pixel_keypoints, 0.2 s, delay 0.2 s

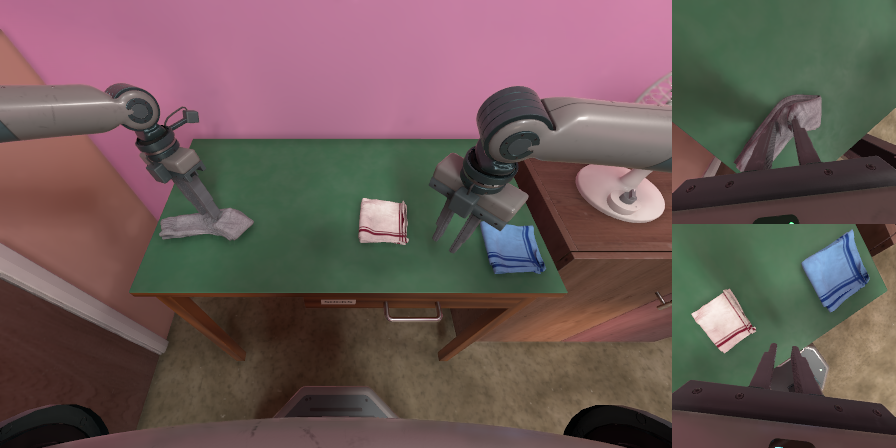R 214 30 581, 0 58 82, 70 58 -41, 27. L -301 -33 714, 21 66 72, 85 24 -47, 30. Base. Head 0 54. Camera 710, 0 -58 -82

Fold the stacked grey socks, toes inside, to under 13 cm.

R632461500 L321402450363468463345463459 B500500500
